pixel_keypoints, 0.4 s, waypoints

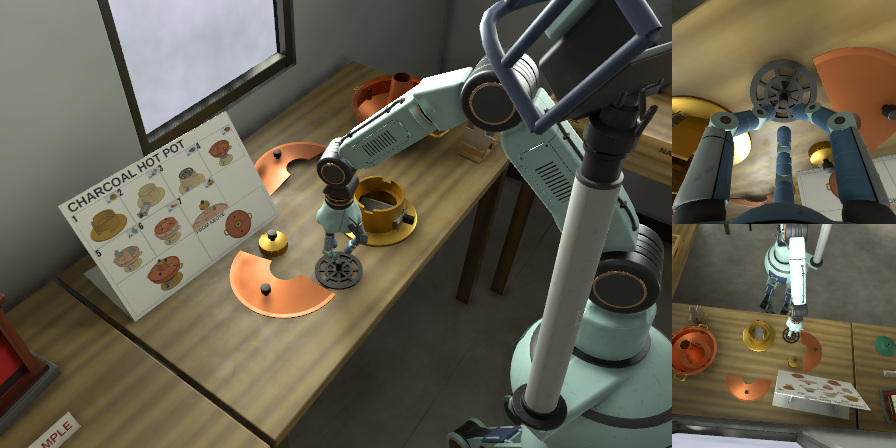R 6 56 1313, -1 70 72, -100 1 -2, 24, tips 0 -20 147, 17 10 147, -17 10 147. Base. Camera 1888, 0 -70 -71

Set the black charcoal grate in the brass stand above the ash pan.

R503503527513556526492557526t500500500i501500500m500500500
